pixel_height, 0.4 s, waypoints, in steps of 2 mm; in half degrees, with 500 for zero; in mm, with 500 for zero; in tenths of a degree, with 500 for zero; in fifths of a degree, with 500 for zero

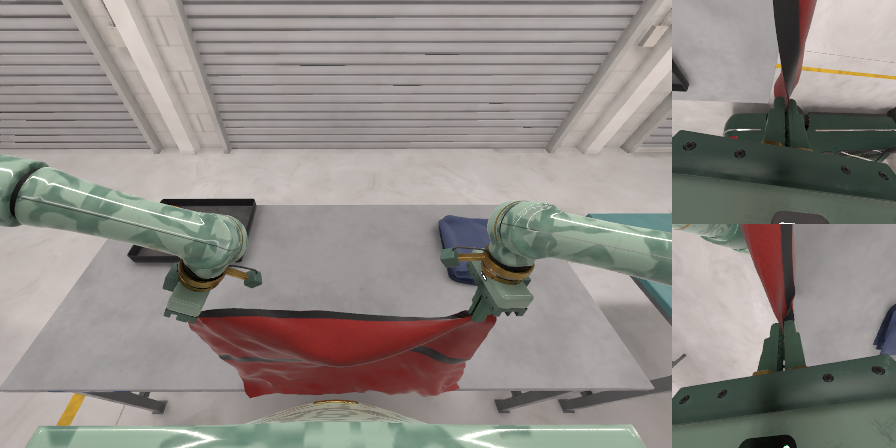R 272 491 204, 1 98 -19, -1 19 98, 4. L -282 479 199, -51 85 -17, 1 -19 -98, 2. Base. Head 0 49. Camera 1683, 0 75 66, 100 0 0

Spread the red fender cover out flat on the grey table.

R463289585510500500501 L200288592510501499498 B500500500 E499500
